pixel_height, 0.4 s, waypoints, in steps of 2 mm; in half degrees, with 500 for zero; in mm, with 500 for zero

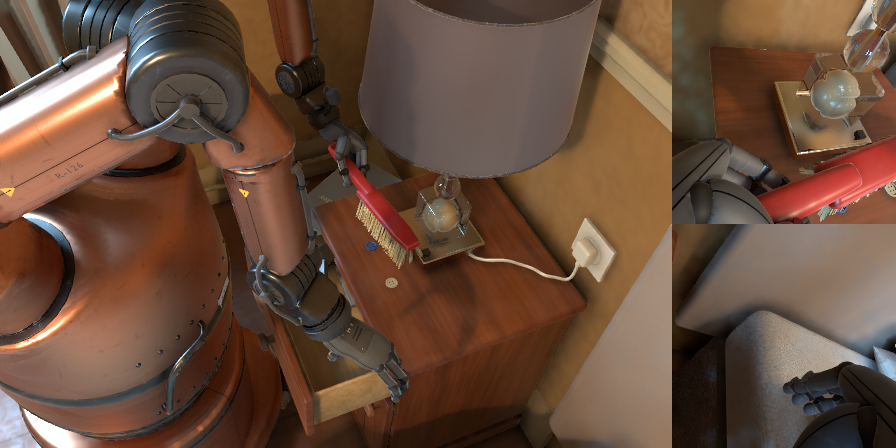R 45 818 417, 0 100 0, 92 0 -40, 81, tips 13 -10 103, 18 89 104, 3 90 105, -11 90 102. L 36 899 840, 3 50 -87, -79 -51 -32, 4, tips 12 -29 102, 15 -51 105, 3 -39 102, -10 -42 102. Camera 1550, 0 77 63, 100 0 0

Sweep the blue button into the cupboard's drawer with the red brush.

R366367366 L368191316500502500496t499488496i501515494m501503498
